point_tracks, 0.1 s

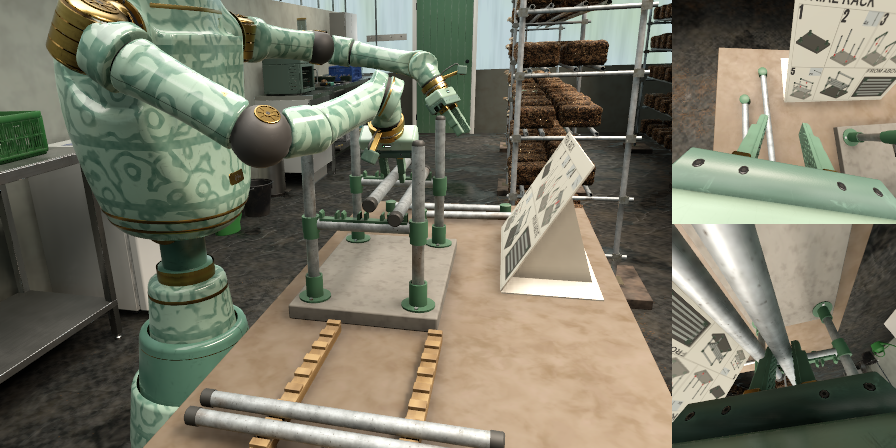R 124 -101 1154, 19 64 74, -96 -4 29, 21. L 343 -257 1482, 53 85 -5, -52 28 -81, 44. Base. Camera 483, -4 -95 -30
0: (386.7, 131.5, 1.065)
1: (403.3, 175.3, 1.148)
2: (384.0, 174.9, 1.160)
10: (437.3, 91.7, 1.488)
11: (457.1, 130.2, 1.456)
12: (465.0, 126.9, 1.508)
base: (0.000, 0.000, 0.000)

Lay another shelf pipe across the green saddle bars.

0: (387.0, 134.2, 1.067)
1: (398.2, 177.9, 1.152)
2: (388.8, 177.6, 1.158)
10: (437.2, 91.6, 1.488)
11: (457.0, 130.1, 1.456)
12: (464.9, 126.8, 1.508)
